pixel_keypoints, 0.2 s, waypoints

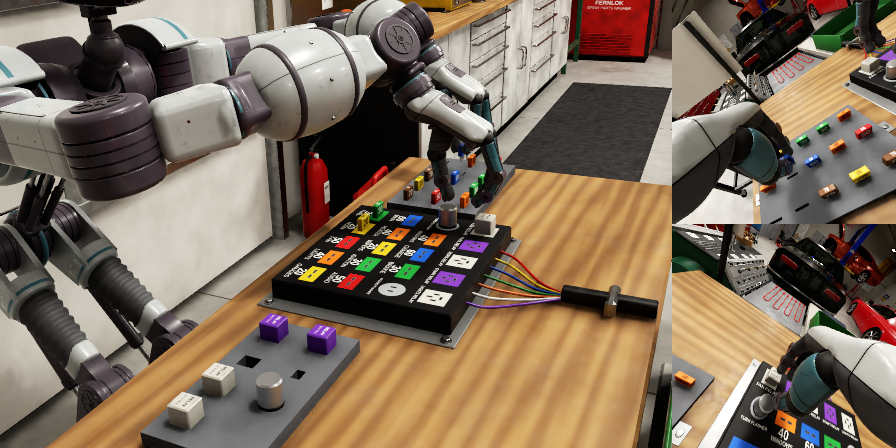R 204 -52 1177, 7 92 38, 89 11 -44, 31, tips 21 33 154, 34 84 155, 9 84 155. L 251 -160 1467, 9 93 37, -88 -10 46, 4, tips 21 -47 153, 33 -71 154, 9 -71 154. Base. Camera 525, -4 -92 -39

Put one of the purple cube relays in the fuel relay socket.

R578372397562488403598494400t500499500i500500500m500501500 L599301404596398407606399408t501485495i500507498m499507497 B500500500
